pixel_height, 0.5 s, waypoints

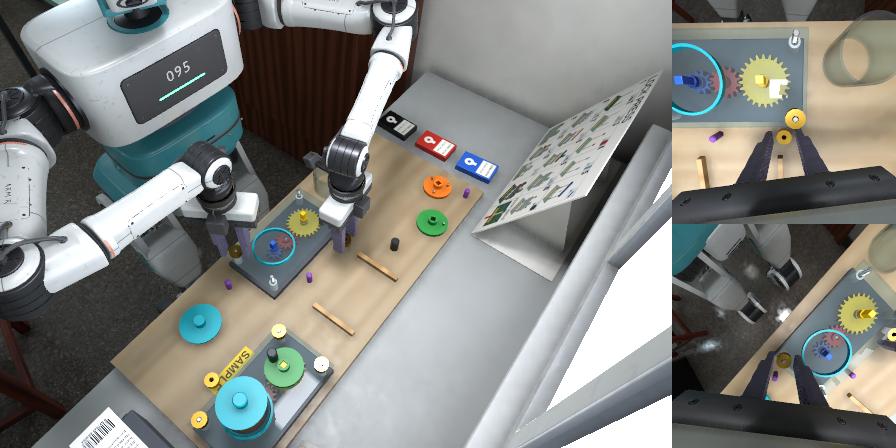R -203 836 512, 0 100 1, 100 0 -9, 36. L 21 879 566, 0 100 0, 51 0 86, 40. Base. Camera 909, 0 82 57, 100 0 0

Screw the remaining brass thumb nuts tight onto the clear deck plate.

R234248073500500500500 L344238030500500500473 B500500500
